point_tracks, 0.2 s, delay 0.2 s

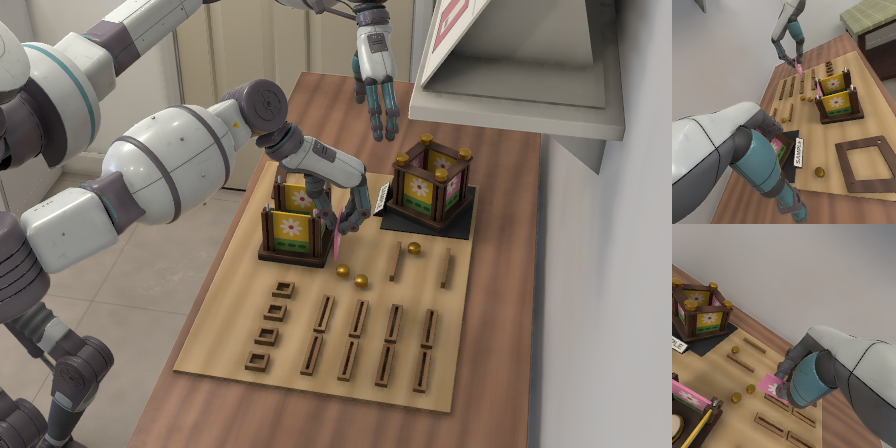R 5 -7 1513, 6 78 63, 99 5 -15, 0, tips 21 48 152, 34 67 154, 8 67 154. L 69 -216 1793, -1 79 61, -28 -59 76, 119, tips 21 14 152, 30 -130 154, 6 -130 154. Base. Camera 1114, 0 -78 -62
0: (333.8, 159.1, 1.438)
1: (332.0, 218.3, 1.515)
2: (344.0, 218.9, 1.512)
3: (0.021, 0.048, 0.152)
4: (0.034, 0.067, 0.154)
5: (0.008, 0.067, 0.154)
10: (372.4, 57.8, 1.720)
11: (359.5, 95.7, 1.846)
12: (381.3, 131.1, 1.741)
13: (0.021, 0.014, 0.152)
14: (0.030, -0.130, 0.154)
15: (0.006, -0.130, 0.154)
base: (0.000, 0.000, 0.000)

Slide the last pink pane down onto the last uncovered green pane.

0: (297.4, 116.4, 1.478)
1: (296.9, 175.9, 1.556)
2: (308.4, 176.7, 1.552)
3: (0.023, 0.063, 0.147)
4: (0.031, 0.059, 0.152)
5: (0.008, 0.061, 0.150)
10: (372.4, 57.6, 1.720)
11: (359.5, 95.6, 1.846)
12: (381.3, 130.9, 1.740)
